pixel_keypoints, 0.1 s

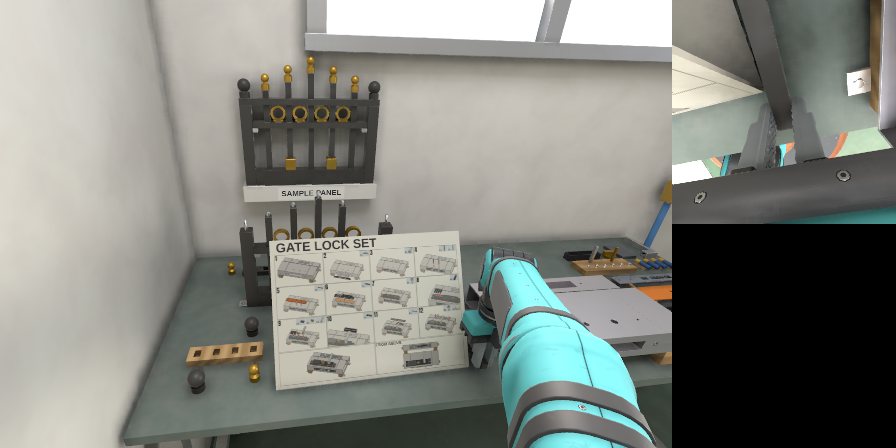R 313 290 737, -2 90 44, 99 -4 13, 15. Base. Camera 615, 3 -90 -44

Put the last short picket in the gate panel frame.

R658631495640697497649696495 B500500500
